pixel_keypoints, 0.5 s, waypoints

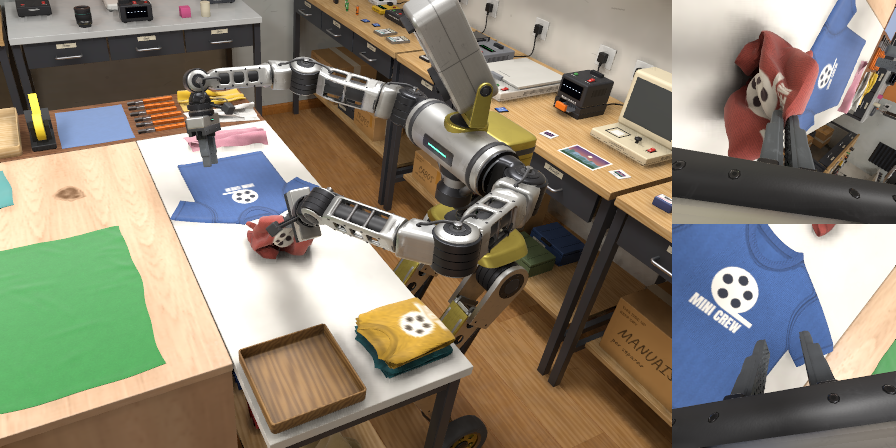R -335 -168 1547, 12 96 27, -17 28 -94, 35. L -108 -6 1357, -36 14 92, -25 -97 5, 4. Base. Camera 1767, 5 -81 -58

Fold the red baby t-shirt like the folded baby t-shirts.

R366337500 L475520500458526500461537500 B500500500
